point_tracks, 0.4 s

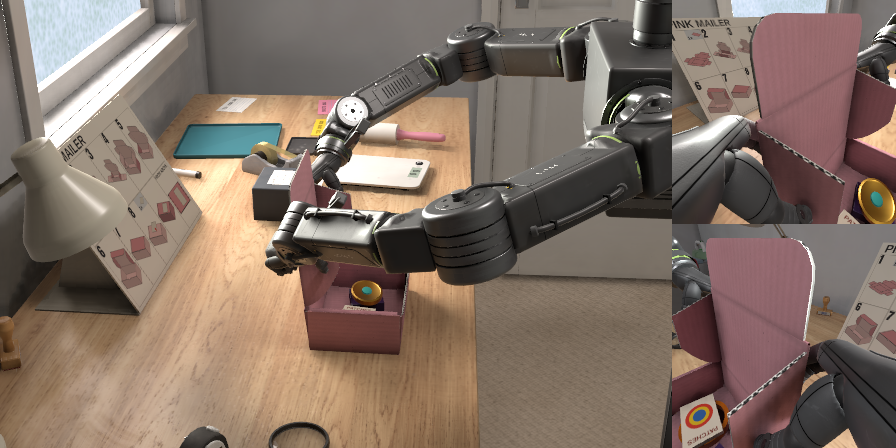R -20 -12 1654, 26 94 -21, -93 18 -33, 48, tips 11 7 104, 20 70 105, 5 65 106, -8 34 55, -18 33 50. L -44 60 1502, 41 47 78, 79 24 -56, 42, tips 11 -11 105, 20 -66 105, 5 -64 105, -9 -34 53, -18 -33 47. Base. Camera 1590, -2 -90 -43
0: (306.2, 151.8, 1.679)
1: (341.9, 212.5, 1.665)
2: (305.2, 219.4, 1.642)
3: (0.011, 0.007, 0.104)
4: (0.020, 0.070, 0.105)
5: (0.005, 0.065, 0.106)
6: (-0.008, 0.034, 0.055)
7: (-0.018, 0.033, 0.050)
10: (272.1, 225.8, 1.408)
11: (322.8, 266.6, 1.485)
12: (292.3, 256.1, 1.519)
13: (0.011, -0.011, 0.105)
14: (0.020, -0.066, 0.105)
15: (0.005, -0.064, 0.105)
16: (-0.009, -0.034, 0.053)
17: (-0.018, -0.033, 0.047)
base: (0.000, 0.000, 0.000)

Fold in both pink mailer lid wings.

0: (297.9, 154.1, 1.670)
1: (329.1, 216.1, 1.653)
2: (301.1, 221.4, 1.636)
3: (0.012, 0.008, 0.104)
4: (0.020, 0.070, 0.106)
5: (0.005, 0.055, 0.106)
6: (-0.009, 0.034, 0.054)
7: (-0.018, 0.033, 0.049)
10: (265.1, 221.7, 1.421)
11: (311.6, 261.0, 1.503)
12: (289.5, 253.4, 1.528)
13: (0.013, -0.022, 0.103)
14: (0.020, -0.058, 0.104)
15: (0.005, -0.059, 0.104)
16: (-0.009, -0.034, 0.052)
